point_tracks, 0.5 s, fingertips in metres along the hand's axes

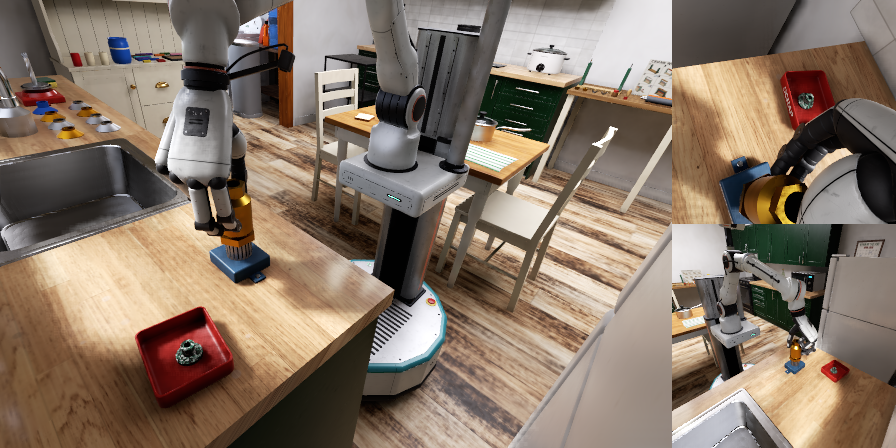R -178 -32 598, 0 58 82, -13 81 -57, 55, tips 20 28 176, 34 103 178, 9 105 178, -14 61 79, -31 59 72. Base. Camera 449, 7 -83 -55
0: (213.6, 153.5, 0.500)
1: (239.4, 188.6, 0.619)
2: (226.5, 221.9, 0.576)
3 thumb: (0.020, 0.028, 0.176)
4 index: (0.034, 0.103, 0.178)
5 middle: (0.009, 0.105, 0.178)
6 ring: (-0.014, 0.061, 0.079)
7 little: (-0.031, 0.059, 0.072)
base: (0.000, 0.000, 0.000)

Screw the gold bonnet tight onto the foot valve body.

0: (195.5, 148.4, 0.514)
1: (246.7, 195.7, 0.605)
2: (217.2, 214.4, 0.590)
3 thumb: (0.024, 0.063, 0.167)
4 index: (0.031, 0.087, 0.174)
5 middle: (0.009, 0.087, 0.173)
6 ring: (-0.014, 0.062, 0.079)
